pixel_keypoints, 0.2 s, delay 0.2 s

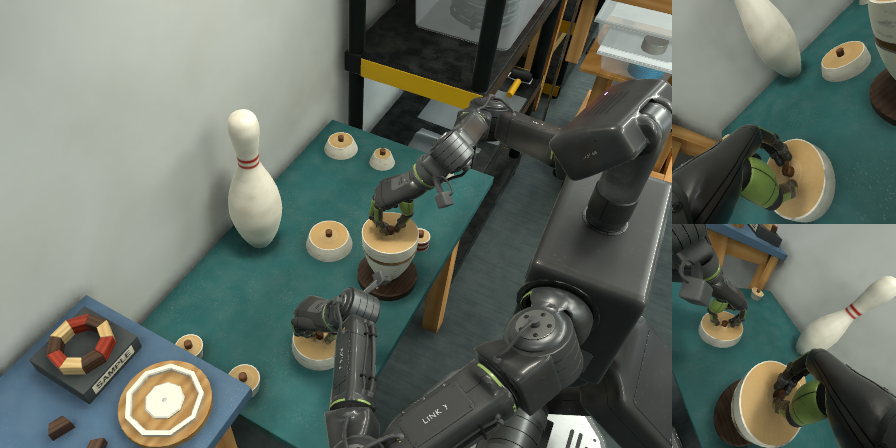R 115 7 1292, 2 68 74, -100 -2 4, 7, tips 15 35 124, 24 57 125, 6 58 125, -10 43 56, -22 42 51. L -33 223 1263, 1 68 74, 77 46 -44, 26, tips 15 -26 124, 24 -67 125, 6 -67 125, -10 -40 66, -21 -39 60. Base. Camera 1128, -1 -68 -74

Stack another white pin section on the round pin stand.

R556444503558506503548505502t502513496i498492497m499495498r500500500l500500500 L481609500493671499474651501t500500501i500500500m500500500r500500500l500500500 B500500500
